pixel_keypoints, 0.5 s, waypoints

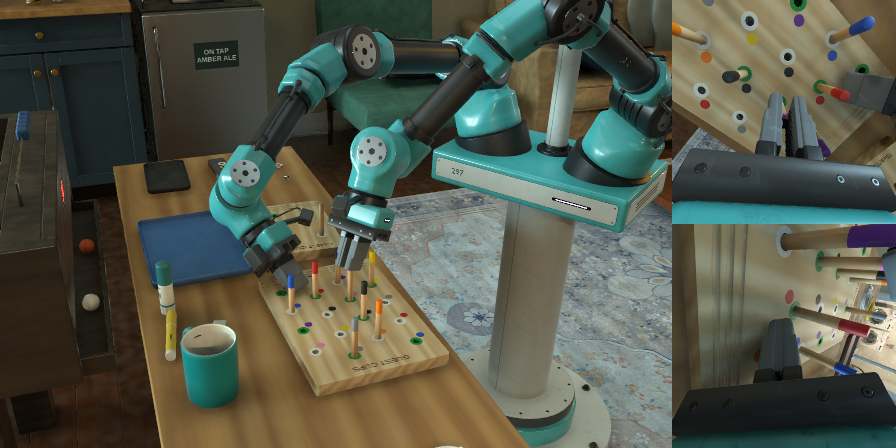R -70 105 1280, 60 79 -14, 50 -50 -71, 0. L 23 63 1224, -27 96 11, -78 -28 55, 8. Camera 709, 0 -89 -45

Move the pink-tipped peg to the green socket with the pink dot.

R420511502456596504463586501 L532465506508564504517568508
